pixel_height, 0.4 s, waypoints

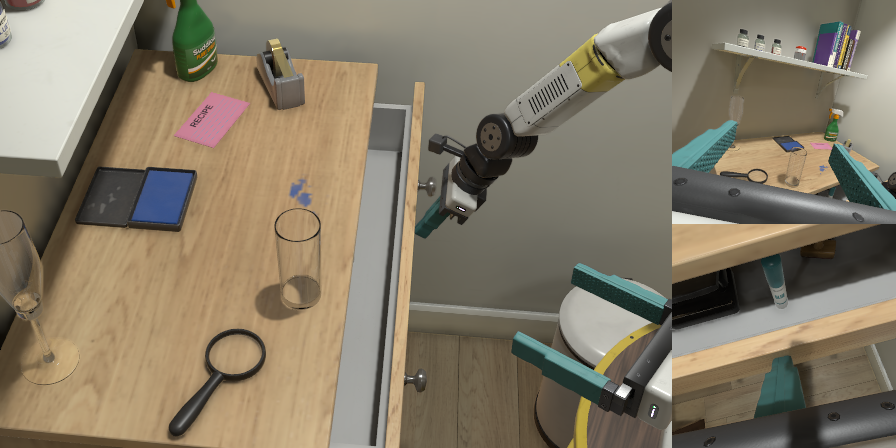R 150 1190 1139, -45 89 7, 15 0 99, 0. L 217 728 581, -78 7 63, 63 5 77, 110. Camera 1312, 0 72 70, 100 1 0

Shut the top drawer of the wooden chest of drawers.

R378224123502500509501 L554310584
